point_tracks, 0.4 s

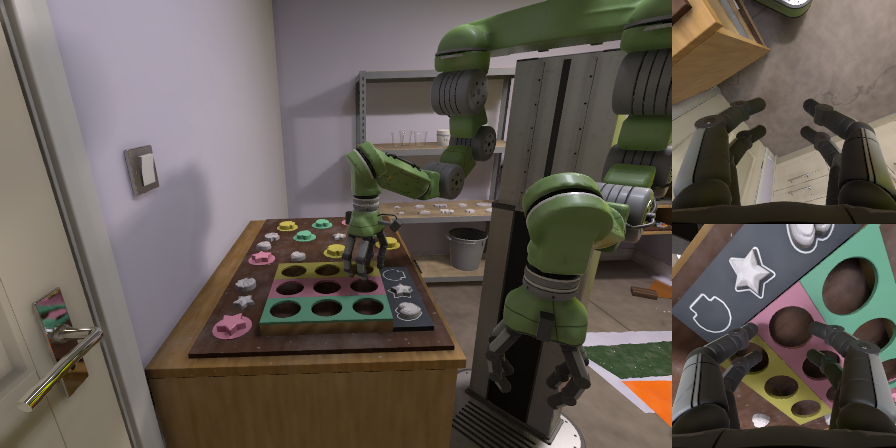R 73 106 817, 3 95 32, -58 28 -77, 56, tips 19 -36 147, 18 36 147, -18 36 147, -18 -36 146. L 276 225 481, 3 94 33, 87 14 -47, 41, tips 19 29 146, 18 -29 147, -18 -30 147, -18 29 147. Base. Camera 456, -3 -95 -33
0: (365.0, 219.5, 0.779)
1: (372.8, 261.0, 0.846)
2: (356.6, 272.8, 0.788)
3: (0.019, -0.036, 0.147)
4: (0.018, 0.036, 0.147)
5: (-0.018, 0.036, 0.147)
6: (-0.018, -0.036, 0.146)
10: (543.5, 308.0, 0.442)
11: (554.0, 388.5, 0.467)
12: (504.9, 373.2, 0.496)
13: (0.019, 0.029, 0.146)
14: (0.018, -0.029, 0.147)
15: (-0.018, -0.030, 0.147)
16: (-0.018, 0.029, 0.147)
base: (0.000, 0.000, 0.000)

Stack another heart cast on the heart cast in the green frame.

0: (336.5, 210.6, 0.852)
1: (350.2, 251.2, 0.907)
2: (324.3, 257.1, 0.876)
10: (543.5, 307.9, 0.442)
11: (554.0, 388.5, 0.467)
12: (505.1, 373.2, 0.496)
15: (-0.018, -0.029, 0.147)
